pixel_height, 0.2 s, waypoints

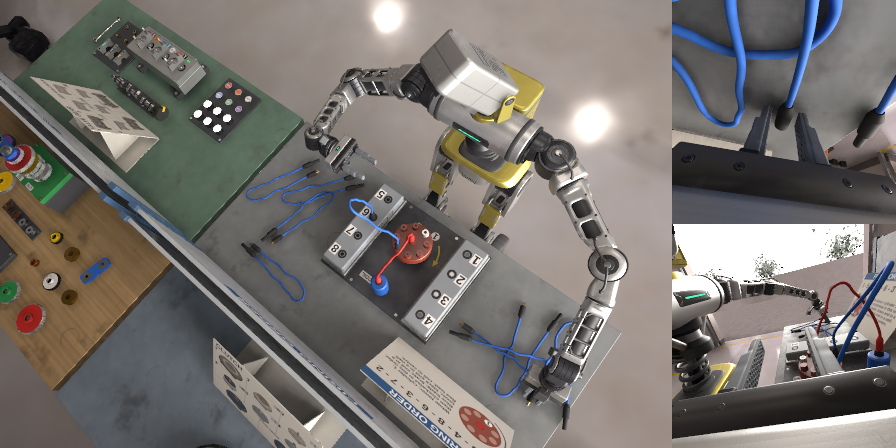R -107 1252 655, 79 -5 -61, -61 0 -79, 51. L 338 1521 10, -22 92 -32, 83 0 -56, 29. Base. Camera 1539, -15 92 35, 99 16 0

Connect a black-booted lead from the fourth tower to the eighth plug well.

L532396017500500500471
